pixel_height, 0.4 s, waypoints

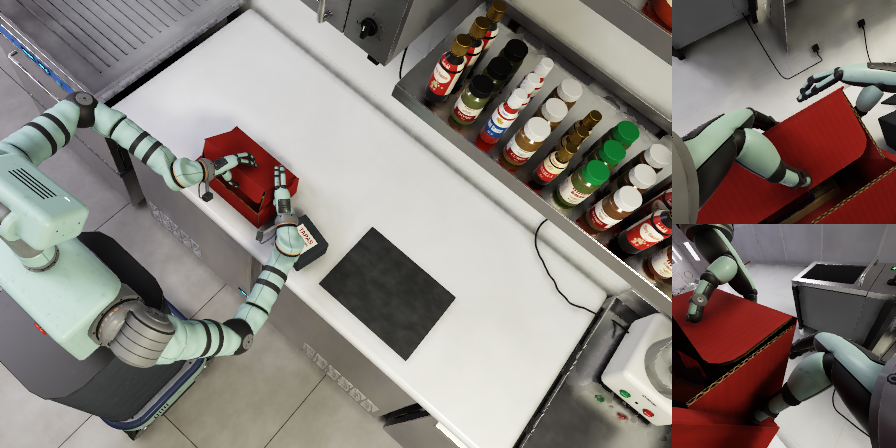R 58 1423 746, -11 50 86, -6 -87 50, 81, tips 13 -7 104, 18 89 104, 4 89 105. L -41 1421 763, 55 83 6, -59 44 -68, 65, tips 14 -3 105, 18 -80 107, 3 -82 106. Base. Camera 1575, 14 91 40, 99 -16 0

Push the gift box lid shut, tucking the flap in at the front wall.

R277182150500500500500t501492497i500500500m500499500 L242177137495500504499t500499500i500499500m500501500 B500500500
